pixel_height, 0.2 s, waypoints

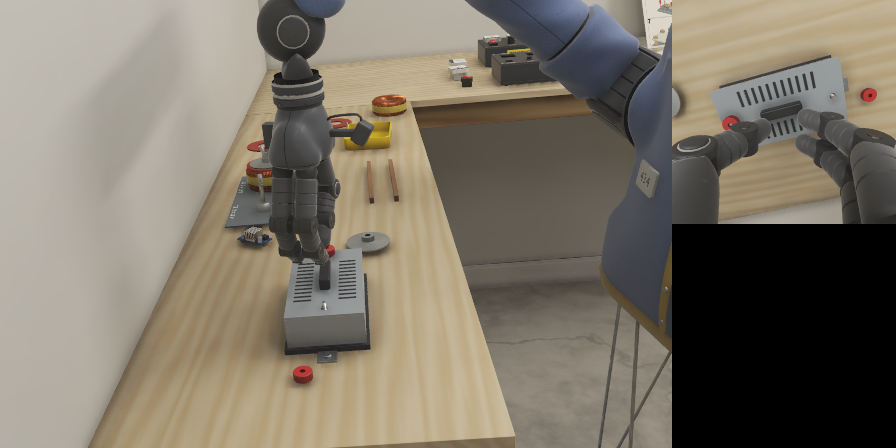R -62 386 837, 0 100 -1, -33 -1 -94, 26, tips 0 -25 177, 15 23 178, -15 24 178. Camera 494, -4 40 92, 100 9 0

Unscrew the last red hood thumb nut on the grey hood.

R322224109500543499499t500500500i500500500m500500500
